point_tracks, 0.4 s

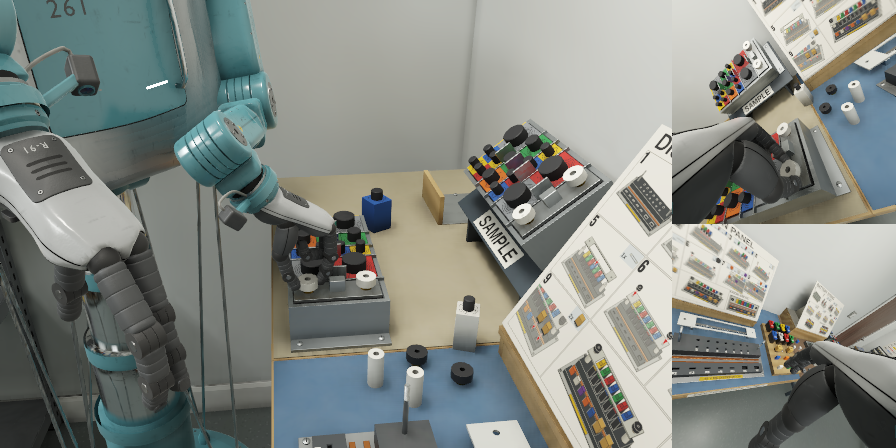R -145 75 378, 1 89 46, 77 29 -57, 96, tips 15 -12 123, 21 106 124, 4 106 125. L -38 74 785, 1 89 46, -93 18 -32, 10, tips 16 -29 124, 15 -64 125, 7 -44 70. Base. Camera 512, -1 -89 -46
0: (72.8, 167.0, 0.323)
1: (68.3, 305.1, 0.412)
2: (166.5, 377.2, 0.345)
3: (0.015, -0.012, 0.123)
4: (0.021, 0.106, 0.124)
5: (0.004, 0.106, 0.125)
10: (304.0, 197.1, 0.730)
11: (296.4, 279.9, 0.780)
12: (317.4, 275.3, 0.790)
13: (0.016, -0.029, 0.124)
14: (0.015, -0.064, 0.125)
15: (0.007, -0.044, 0.070)
base: (0.000, 0.000, 0.000)

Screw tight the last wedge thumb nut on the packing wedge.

0: (73.5, 166.1, 0.324)
1: (68.8, 304.3, 0.412)
2: (166.9, 376.2, 0.346)
10: (304.1, 197.0, 0.730)
11: (300.9, 275.6, 0.789)
12: (313.7, 279.2, 0.781)
13: (0.017, -0.044, 0.119)
14: (0.018, -0.047, 0.120)
15: (0.007, -0.044, 0.066)
